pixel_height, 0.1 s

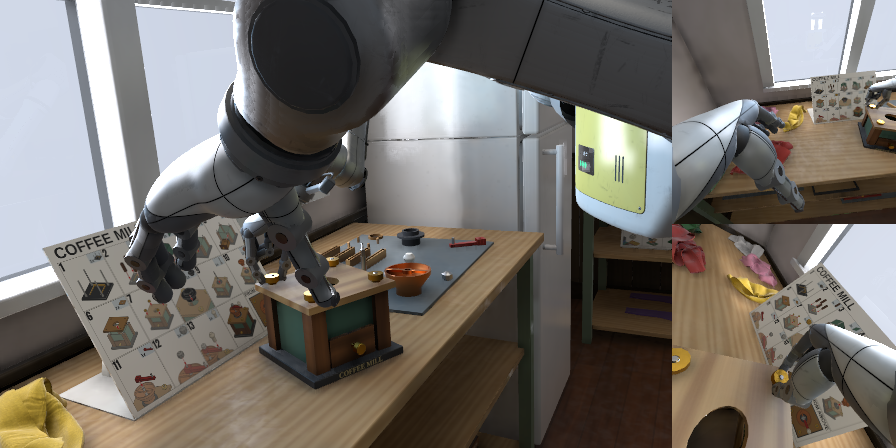R -143 319 1019, 0 100 0, -98 0 -22, 9, tips 16 33 134, 17 67 135, 7 49 68, -11 46 61. L -75 131 426, 8 86 51, 94 10 -32, 104, tips 9 10 133, 25 -112 135, 6 -113 135, -11 -113 131. Base. Camera 473, -2 23 97, 100 8 0

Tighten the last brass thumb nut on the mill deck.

R270274155500527500491t506545476i508457475m500500499r500500500 L249273342 B500500500
